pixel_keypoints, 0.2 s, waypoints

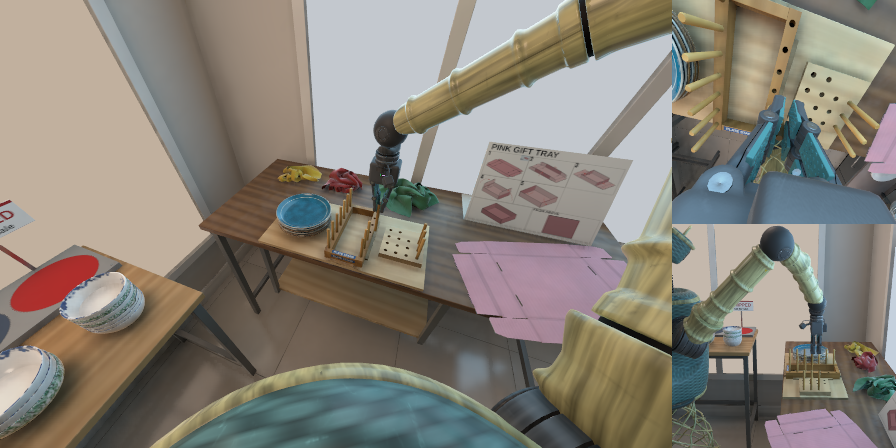R 141 -65 712, 2 73 68, 94 22 -27, 9. Base. Head -11 43. Camera 610, 0 -73 -68

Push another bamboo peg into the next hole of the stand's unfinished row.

R543419519535467516541468520 B500500500
